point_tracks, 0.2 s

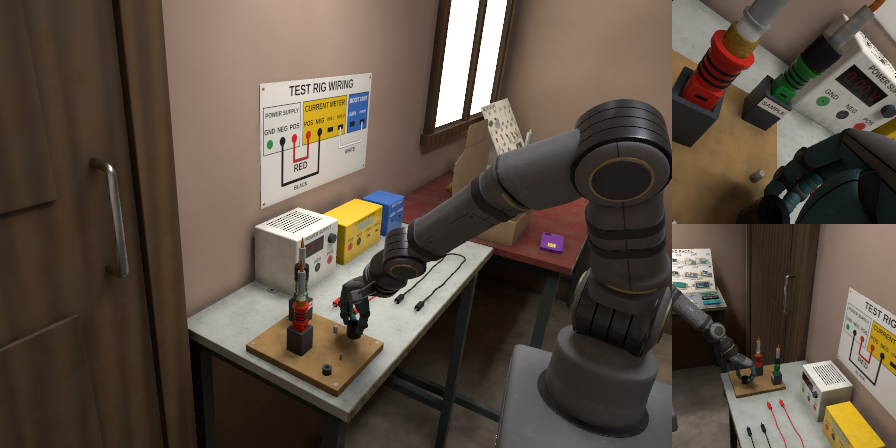R 34 180 871, -5 92 39, -46 -36 81, 22, tips 13 21 104, 20 55 105, 5 55 105. Base. Camera 559, 5 -92 -38
0: (358.3, 263.4, 0.825)
1: (359.3, 328.5, 0.854)
2: (348.0, 316.3, 0.888)
3: (0.013, 0.021, 0.104)
4: (0.020, 0.055, 0.105)
5: (0.005, 0.055, 0.105)
base: (0.000, 0.000, 0.000)

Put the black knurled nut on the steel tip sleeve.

0: (359.3, 245.7, 0.812)
1: (359.1, 310.0, 0.848)
2: (349.8, 303.1, 0.868)
3: (0.013, 0.025, 0.103)
4: (0.020, 0.053, 0.104)
5: (0.005, 0.054, 0.105)
